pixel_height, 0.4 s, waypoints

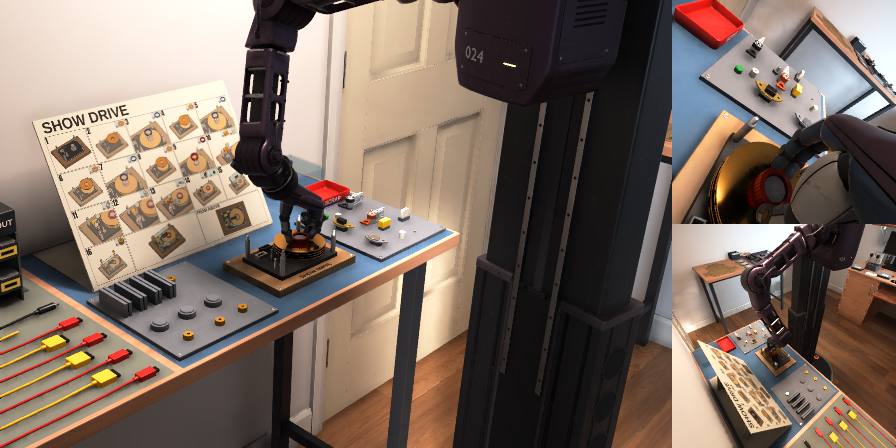R -27 696 1477, 2 100 2, 80 -3 60, 30, tips 12 17 104, 20 59 105, 5 59 105, -8 34 51, -17 33 47. Base. Camera 754, 2 41 91, 100 -6 0

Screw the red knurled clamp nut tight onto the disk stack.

R299234057500614501485t502510498i499496499m500495498r500501497l500500497 B500500500
